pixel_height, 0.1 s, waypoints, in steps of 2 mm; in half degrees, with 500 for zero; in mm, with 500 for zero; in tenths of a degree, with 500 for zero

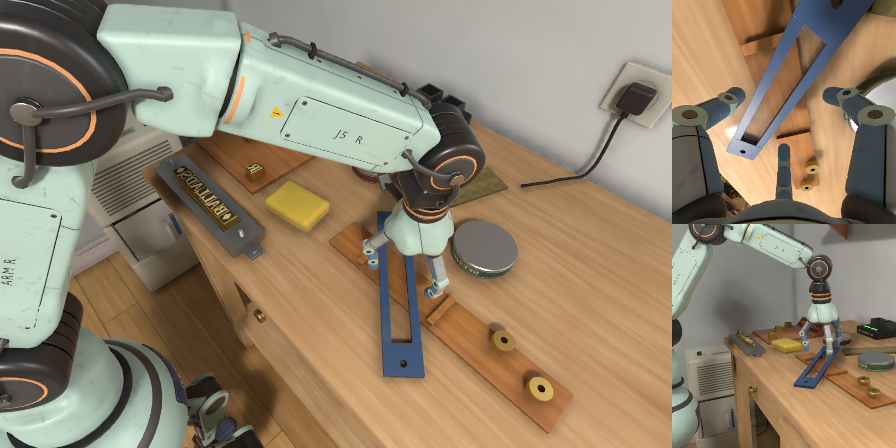R 118 520 339, 2 100 6, 100 -2 -2, 96, tips 0 -56 147, 49 28 147, -49 28 147. Base. Camera 1577, 0 78 63, 100 0 0

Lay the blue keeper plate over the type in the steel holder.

R408265523501502501501t500501500i500500500m500500500 B500500500
